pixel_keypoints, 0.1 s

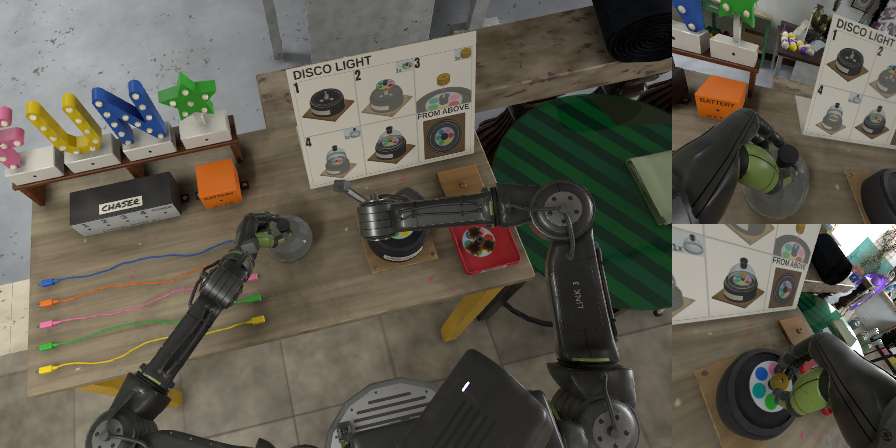R 137 -12 1083, 3 40 92, 67 -69 28, 15, tips 13 31 124, 24 62 125, 6 62 125, -10 42 56, -22 42 51. L -115 6 1088, 72 -11 69, 48 79 -38, 10, tips 16 -29 124, 15 -63 126, 6 -45 63, -10 -43 56, -22 -42 51. Base. Camera 1084, -4 -41 -91

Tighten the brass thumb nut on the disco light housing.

R565453500556493503565488497t505520493i498489496m500490495r500501499l500500500 L400512500449508502445497499t501489497i502511497m500500500r500500500l500500500 B500500500
